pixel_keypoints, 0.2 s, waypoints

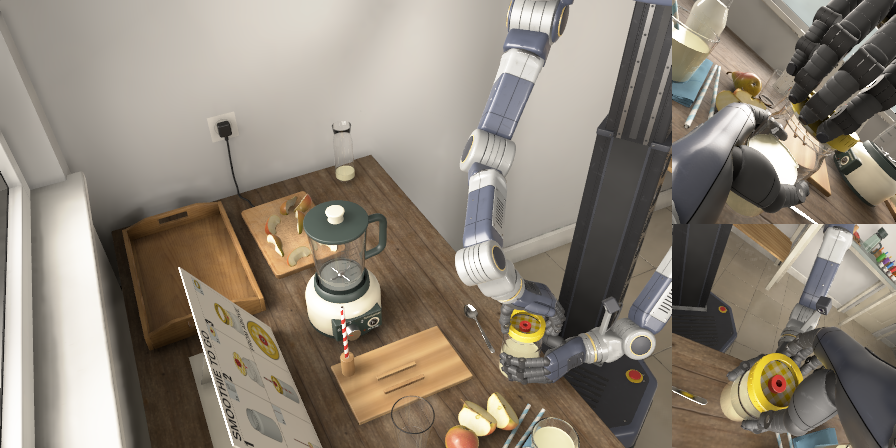R 369 194 1173, 8 77 64, 98 -19 10, 66, tips 16 7 125, 22 88 125, 4 87 125, -12 82 121, -27 83 109. L 360 250 1233, -85 -13 52, 50 -53 68, 56, tips 19 -11 124, 20 -83 124, 4 -82 125, -13 -85 122, -28 -91 109. Base. Camera 1067, -7 -77 -64

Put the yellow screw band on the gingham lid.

R695585503670655503704644502t503542491i499474497m500483498r500500500 L735702500678665496669695504t500455487i500523497m501514497r500506499l501503501 B500500500
